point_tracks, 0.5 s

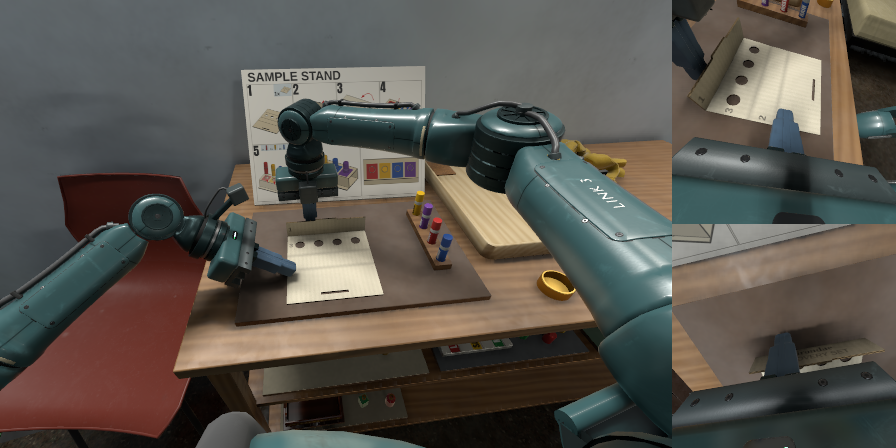R -53 -5 597, 1 77 64, 99 -10 10, 0. L -84 76 493, 79 40 47, 14 63 -76, 0. Base. Head -18 40. Camera 410, 0 -77 -64
0: (305.2, 169.7, 0.520)
1: (304.9, 221.0, 0.596)
2: (314.5, 220.1, 0.598)
10: (218.5, 241.1, 0.437)
11: (286.5, 271.2, 0.485)
12: (286.4, 262.6, 0.501)
base: (0.000, 0.000, 0.000)
head: (-0.313, 0.698)

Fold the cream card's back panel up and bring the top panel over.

0: (305.2, 169.4, 0.519)
1: (304.9, 220.9, 0.595)
2: (314.5, 220.0, 0.597)
10: (218.7, 241.2, 0.437)
11: (286.6, 271.3, 0.486)
12: (286.5, 262.6, 0.501)
head: (-0.311, 0.697)
